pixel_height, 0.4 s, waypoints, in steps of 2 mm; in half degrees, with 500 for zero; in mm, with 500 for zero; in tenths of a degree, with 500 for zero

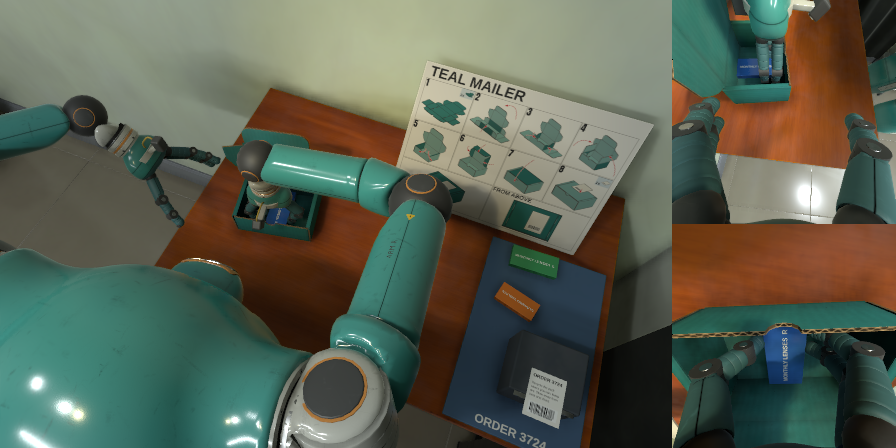R -142 874 477, 2 100 7, -98 0 18, 44, tips 0 -30 145, 12 32 146, -12 31 146. L -300 779 491, 67 70 -23, -31 -1 -95, 126, tips 0 78 144, 12 -77 145, -12 -76 145. Base. Camera 1644, -1 89 46, 100 1 0

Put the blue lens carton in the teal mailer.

R275207405500500499516t500491500i500507500m500507500 L194188433t500500500i500499499m500500500
